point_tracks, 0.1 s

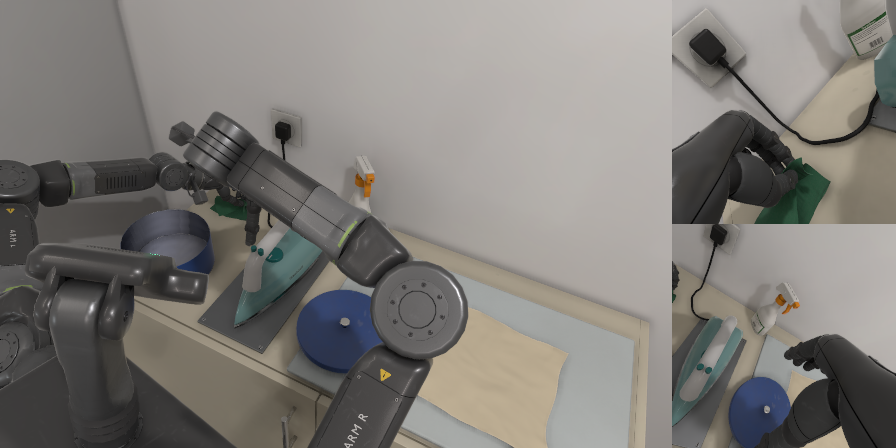R -99 -9 801, -4 74 67, 58 -53 62, 96, tips 15 -12 123, 21 106 124, 4 106 125, -13 107 122, -28 104 102. L -236 -59 1240, 23 57 79, -76 61 -22, 0, tips 16 -40 123, 21 -54 125, 4 -54 125, -13 -49 122, -28 -51 109. Camera 836, 4 -74 -68
0: (271.0, 156.7, 0.720)
1: (250.1, 237.1, 0.765)
2: (296.9, 199.7, 0.837)
3: (0.015, -0.012, 0.123)
4: (0.021, 0.106, 0.124)
5: (0.004, 0.106, 0.125)
6: (-0.013, 0.107, 0.122)
7: (-0.028, 0.104, 0.102)
10: (222.3, 168.5, 1.146)
11: (238.6, 202.0, 1.238)
12: (244.9, 197.3, 1.243)
13: (0.016, -0.040, 0.123)
14: (0.021, -0.054, 0.125)
15: (0.004, -0.054, 0.125)
16: (-0.013, -0.049, 0.122)
17: (-0.028, -0.051, 0.109)

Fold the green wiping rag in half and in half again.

0: (271.1, 156.6, 0.721)
1: (250.2, 237.0, 0.766)
2: (296.9, 199.7, 0.837)
10: (215.5, 175.4, 1.148)
11: (236.6, 205.5, 1.244)
12: (242.7, 200.4, 1.246)
13: (0.016, -0.043, 0.122)
14: (0.021, -0.052, 0.124)
15: (0.004, -0.053, 0.125)
17: (-0.028, -0.052, 0.109)
